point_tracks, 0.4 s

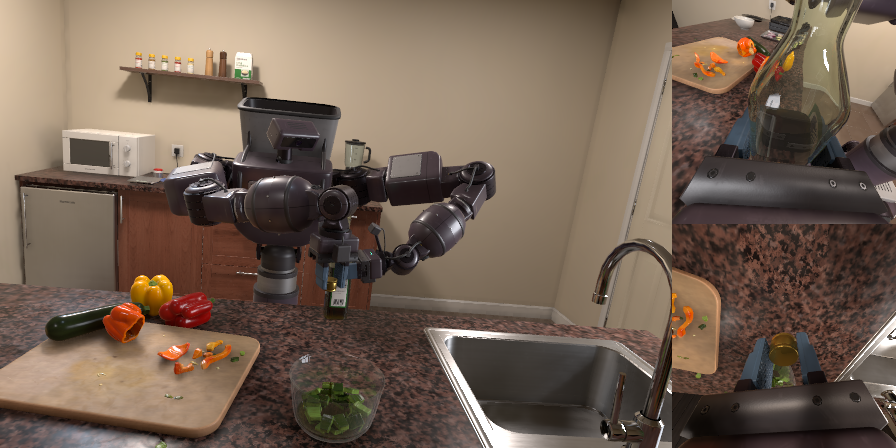R -12 124 1005, -10 97 22, 90 -1 44, 32. L 8 112 1202, -99 10 -13, -15 -25 96, 62. Camera 514, 10 -97 -22
0: (335.0, 226.4, 0.979)
1: (318.6, 280.6, 0.994)
2: (340.1, 279.2, 1.017)
10: (383.1, 261.1, 1.218)
11: (335.8, 261.0, 1.241)
12: (340.8, 271.6, 1.163)

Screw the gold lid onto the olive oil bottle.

0: (345.2, 183.4, 1.001)
1: (336.7, 237.3, 1.021)
2: (343.4, 236.4, 1.034)
10: (383.2, 261.1, 1.218)
11: (336.2, 261.7, 1.236)
12: (340.7, 271.0, 1.167)
